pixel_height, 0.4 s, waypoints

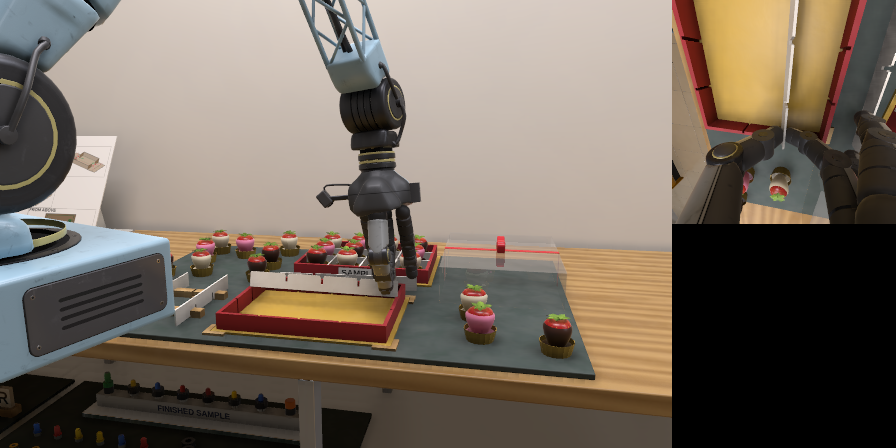R 76 288 923, 6 99 -15, 23 13 96, 0, tips 0 -11 174, 30 99 175, 0 8 177, -30 99 175. Camera 353, 0 21 98, 100 2 0

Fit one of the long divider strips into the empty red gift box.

R386280063504500498500t500514493i500500500m500477488r500500500
